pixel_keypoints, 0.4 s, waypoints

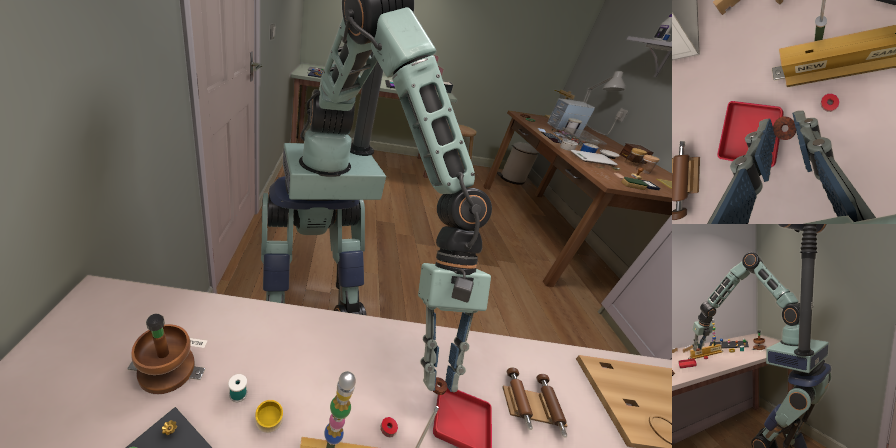R 176 253 572, -10 99 7, -99 -10 -8, 25. Base. Camera 1389, 13 -82 -55

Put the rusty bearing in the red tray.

R642650505647751511627755503 B500500500
